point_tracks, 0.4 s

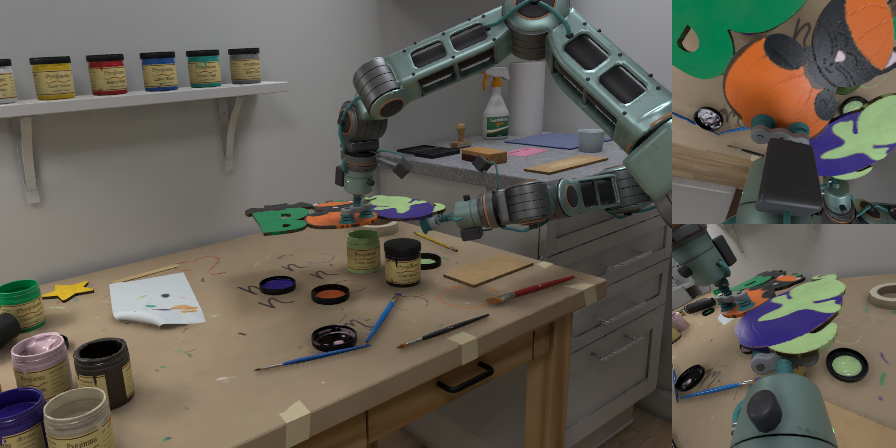R 173 -4 1152, -89 18 43, 38 -26 89, 40. L 37 -6 1122, -5 92 40, 74 -23 63, 0. Camera 443, -5 -96 -27
0: (488.5, 208.9, 1.100)
1: (421.8, 224.8, 1.125)
2: (429.6, 216.7, 1.178)
10: (359.2, 157.9, 1.074)
11: (358.8, 218.7, 1.128)
12: (351.0, 221.2, 1.116)

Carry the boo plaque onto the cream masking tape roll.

0: (491.1, 205.9, 1.117)
1: (427.6, 218.3, 1.172)
2: (442.2, 211.3, 1.217)
10: (369.2, 151.6, 1.140)
11: (369.3, 208.9, 1.196)
12: (360.8, 210.7, 1.187)
